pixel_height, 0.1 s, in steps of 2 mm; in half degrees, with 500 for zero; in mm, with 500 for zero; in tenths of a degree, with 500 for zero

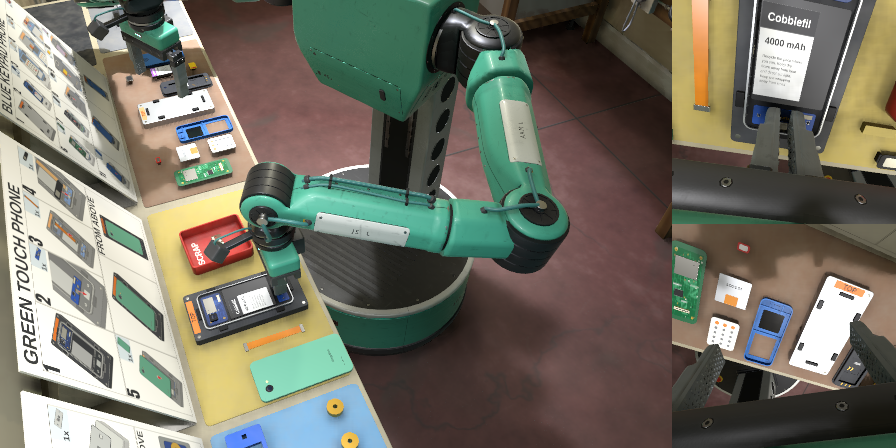R -331 734 1010, 0 100 0, -79 0 61, 110. L -89 846 611, 0 100 0, -38 0 93, 8. Base. Camera 1680, 0 75 66, 100 -1 0

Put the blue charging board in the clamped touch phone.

R160077473 L278283416500500500499 B500500500
